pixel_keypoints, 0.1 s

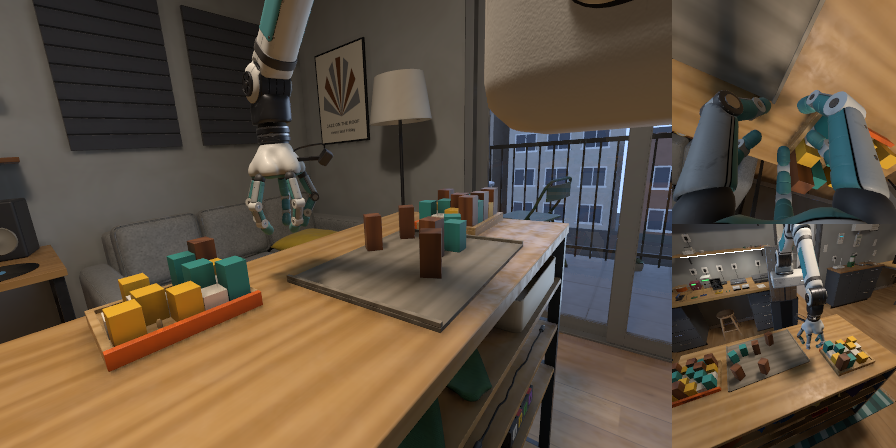R -102 -3 618, 8 97 21, -94 14 -31, 61, tips 0 -38 147, 37 -12 146, 22 32 147, -23 31 146, -37 -12 147. Base. Camera 257, -8 -97 -22

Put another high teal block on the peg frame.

R471399545496485539457493547t500500500i500500500m500500500r500500500l499500500 B500500500
